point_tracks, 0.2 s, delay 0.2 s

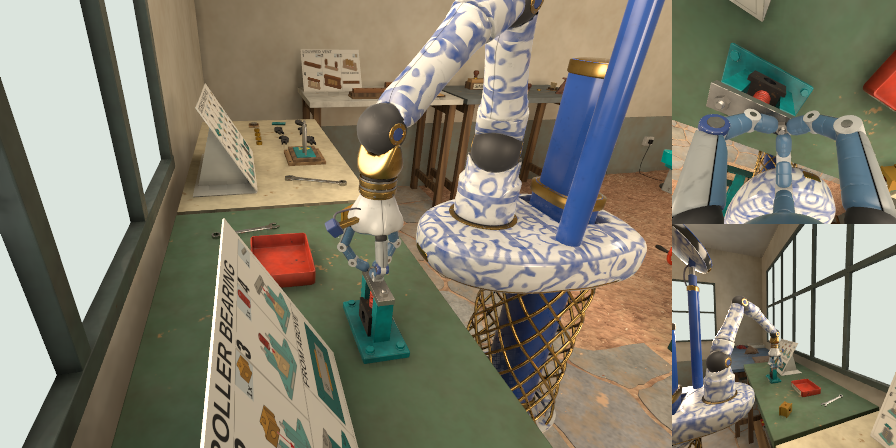R 62 83 722, -2 89 46, -18 -45 87, 11, tips 0 -16 133, 10 6 133, -11 6 133. Base. Camera 508, 2 -89 -46
0: (375.0, 208.5, 0.668)
1: (372.8, 275.5, 0.709)
2: (368.3, 265.8, 0.736)
3: (0.000, -0.016, 0.133)
4: (0.010, 0.006, 0.133)
5: (-0.011, 0.006, 0.133)
base: (0.000, 0.000, 0.000)

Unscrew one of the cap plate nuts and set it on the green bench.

0: (374.9, 208.3, 0.668)
1: (375.1, 272.7, 0.716)
2: (366.2, 268.3, 0.728)
3: (0.000, -0.011, 0.130)
4: (0.005, 0.002, 0.128)
5: (-0.004, 0.003, 0.128)
